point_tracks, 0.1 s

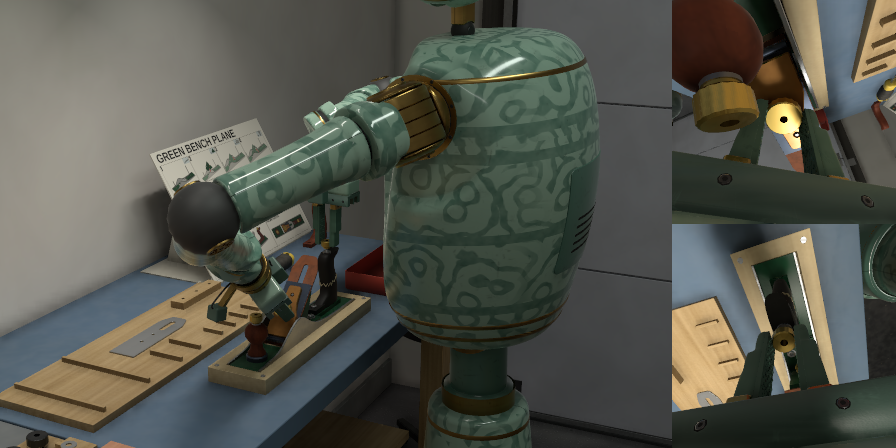R -17 27 1845, -1 96 29, 87 15 -47, 20. L -95 142 1717, 32 47 82, -53 -63 57, 30. Base. Camera 1616, 0 -95 -30
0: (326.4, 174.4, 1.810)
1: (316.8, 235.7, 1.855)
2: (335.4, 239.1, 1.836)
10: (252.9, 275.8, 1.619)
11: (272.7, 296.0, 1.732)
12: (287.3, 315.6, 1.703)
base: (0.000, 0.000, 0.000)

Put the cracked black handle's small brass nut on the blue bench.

0: (326.5, 174.4, 1.811)
1: (321.4, 236.5, 1.850)
2: (330.7, 238.2, 1.841)
10: (252.6, 276.4, 1.619)
11: (275.1, 304.3, 1.723)
12: (284.5, 307.8, 1.713)
